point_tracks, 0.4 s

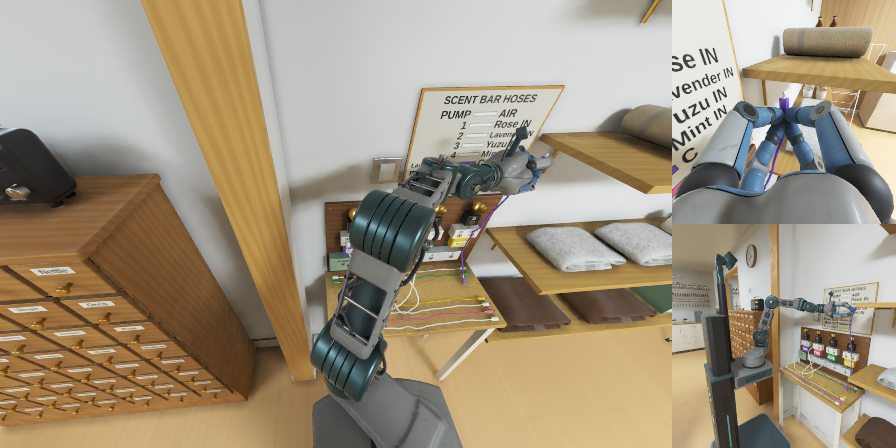R 511 -144 592, 92 -19 34, 22 97 -5, 6, tips 0 -14 157, 15 0 157, 0 11 158, -9 0 158. Base. Camera 810, 0 -75 -66
0: (501.2, 172.5, 0.551)
1: (531.0, 162.5, 0.593)
2: (533.6, 172.1, 0.591)
3: (0.000, -0.014, 0.157)
4: (0.015, 0.000, 0.157)
5: (0.000, 0.011, 0.158)
6: (-0.009, 0.000, 0.158)
base: (0.000, 0.000, 0.000)

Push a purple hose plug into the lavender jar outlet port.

0: (473.5, 192.7, 0.554)
1: (493.3, 185.7, 0.622)
2: (495.3, 192.8, 0.621)
3: (0.000, 0.012, 0.139)
4: (-0.022, 0.000, 0.128)
5: (0.000, -0.030, 0.125)
6: (0.030, 0.000, 0.125)
